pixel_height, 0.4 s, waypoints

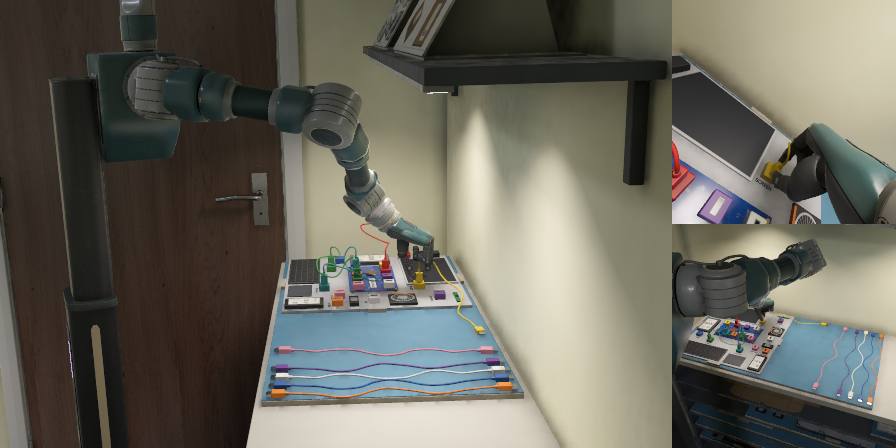R 173 534 1786, 9 100 1, 99 -9 6, 4, tips 15 34 124, 16 60 126, 6 45 63, -10 43 56, -22 42 51. Camera 593, -1 23 97, 100 3 0

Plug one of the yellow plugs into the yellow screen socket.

R418271059500500500505t499494500i499505500m500497509r500497508l501498507
